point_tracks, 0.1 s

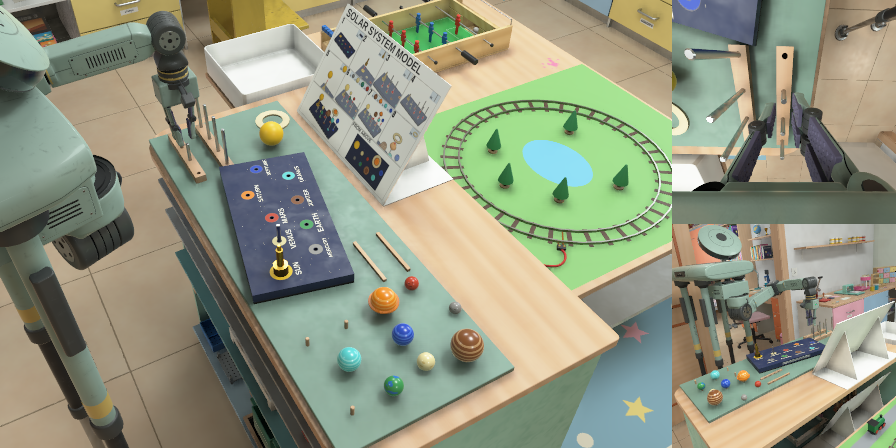R -342 -206 1563, 0 73 69, -86 35 -37, 21. Base. Camera 1029, 0 -73 -69
0: (174.9, 85.9, 1.481)
1: (191.8, 129.1, 1.571)
2: (174.8, 134.5, 1.556)
base: (0.000, 0.000, 0.000)

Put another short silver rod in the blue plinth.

0: (175.5, 89.1, 1.486)
1: (192.3, 131.9, 1.576)
2: (175.4, 137.4, 1.561)
